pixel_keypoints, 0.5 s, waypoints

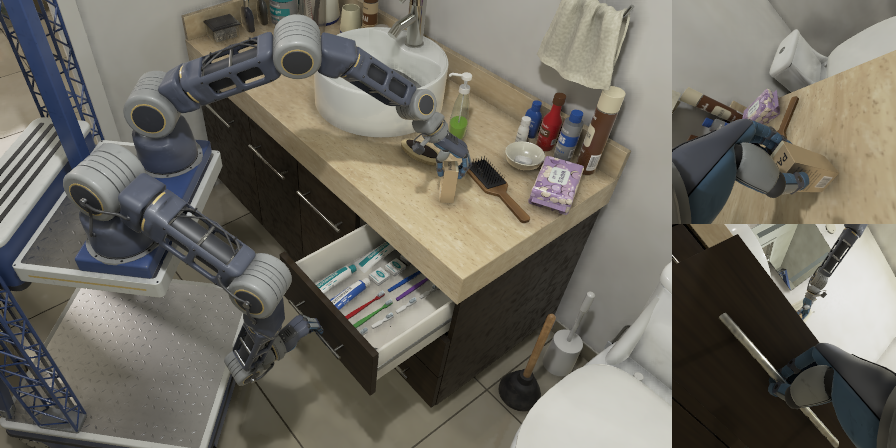R -56 264 1518, 62 13 78, 51 -81 -27, 0, tips 13 35 103, 17 41 105, 4 37 103, -10 41 102. L 292 -129 1492, 0 71 70, -99 -7 8, 32, tips 13 -16 105, 18 -60 105, 3 -60 105, -11 -59 103. Camera 1325, 0 -71 -71

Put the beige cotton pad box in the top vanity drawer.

R446651499476655499479646499t506533479i497479488m501494496r500498499 L611357453597417456613418457t500490498i500506499m500503499r500503499
